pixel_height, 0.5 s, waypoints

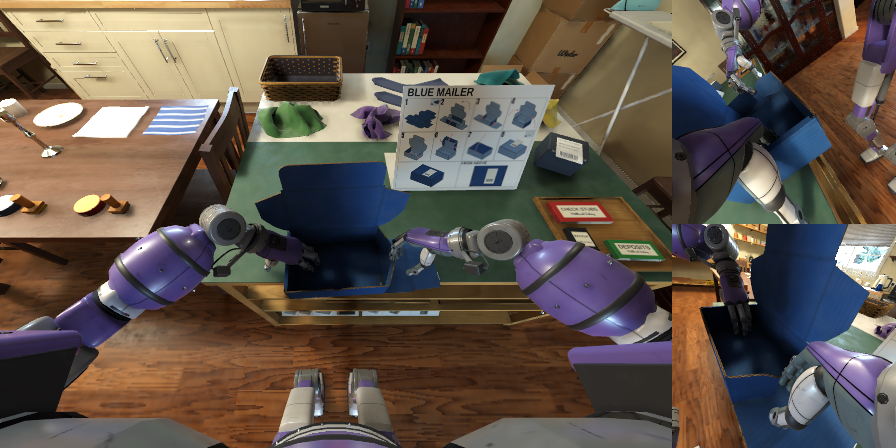R 169 530 222, -29 93 -24, -64 0 77, 34, tips 15 23 125, 21 72 125, 4 71 125, -12 72 122. L -120 559 223, -5 100 1, -100 -5 -4, 96, tips 15 13 123, 21 -104 125, 2 -116 123, -12 -107 121. Base. Head 0 57. Camera 577, 0 84 54, 100 0 0

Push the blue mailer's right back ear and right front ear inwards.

R402263047500500500501t500500500i499500500m500500500r500500500 L289269011499500504496t500499500i499497498m504522504r500500500 B500500500
